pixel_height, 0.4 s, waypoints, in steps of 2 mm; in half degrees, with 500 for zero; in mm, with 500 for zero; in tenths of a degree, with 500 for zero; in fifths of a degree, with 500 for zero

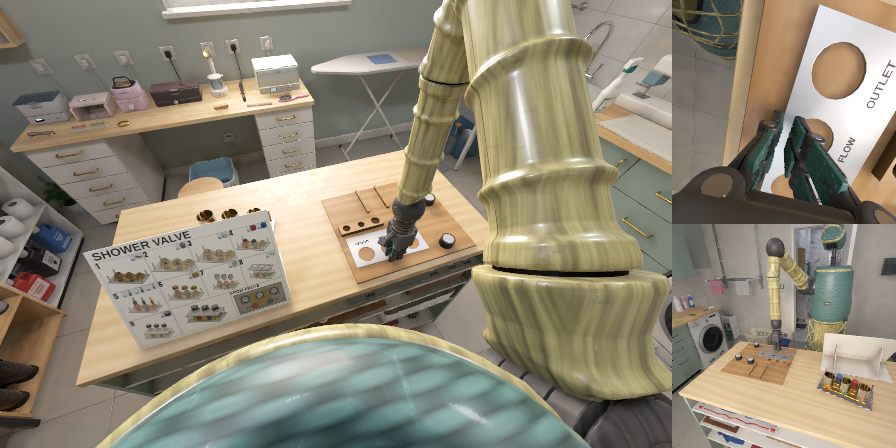R 197 728 473, 1 100 0, -30 0 96, 13. Base. Head -16 50. Camera 1615, 0 77 64, 100 0 0

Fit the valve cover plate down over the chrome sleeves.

R393240473500499500487 B500500500 E501500
